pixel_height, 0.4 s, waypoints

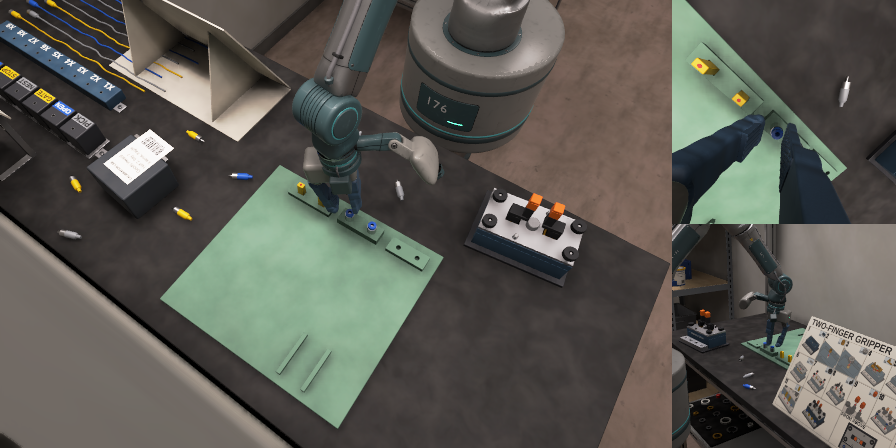R 22 745 460, 16 99 -1, 98 -16 -6, 25. Base. Camera 810, -1 87 49, 100 1 0

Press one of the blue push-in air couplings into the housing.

R352203065 B500500500
